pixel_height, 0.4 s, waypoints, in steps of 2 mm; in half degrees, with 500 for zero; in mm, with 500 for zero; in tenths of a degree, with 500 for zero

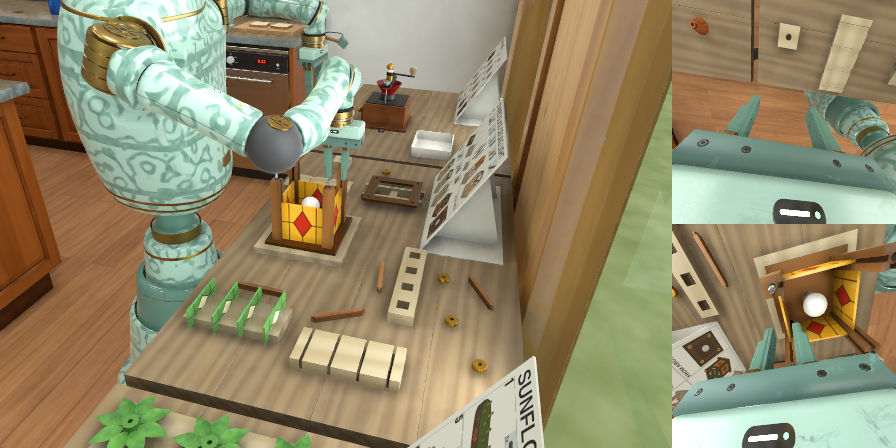R 14 486 1039, 0 100 1, -97 0 25, 24. L -53 427 1501, 2 100 1, -34 1 -94, 64. Base. Camera 1468, 1 51 86, 100 -3 0

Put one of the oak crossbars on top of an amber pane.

R347161513499497501497 L313087521 B500500500
